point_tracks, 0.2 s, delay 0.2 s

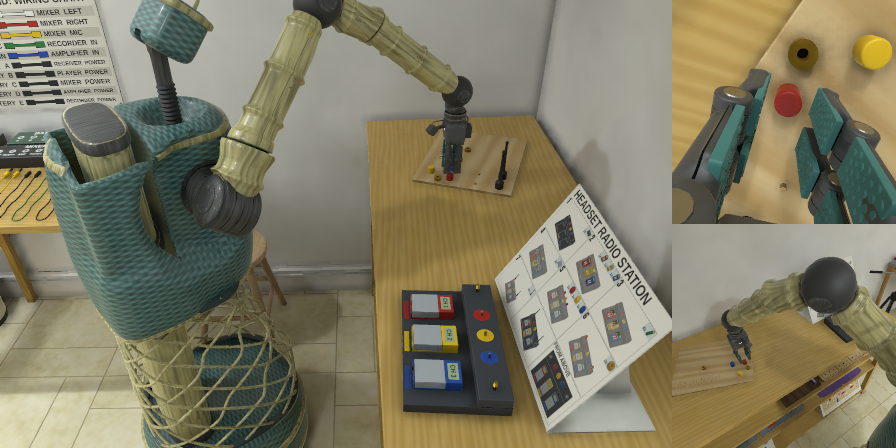R 350 -181 1700, 4 83 56, 4 -56 83, 31. Base. Camera 901, -5 -82 -57
0: (453.2, 127.0, 1.633)
1: (451.4, 167.5, 1.679)
2: (449.2, 159.6, 1.721)
base: (0.000, 0.000, 0.000)

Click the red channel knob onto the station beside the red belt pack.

0: (453.3, 127.6, 1.635)
1: (451.5, 168.0, 1.682)
2: (449.3, 160.0, 1.723)
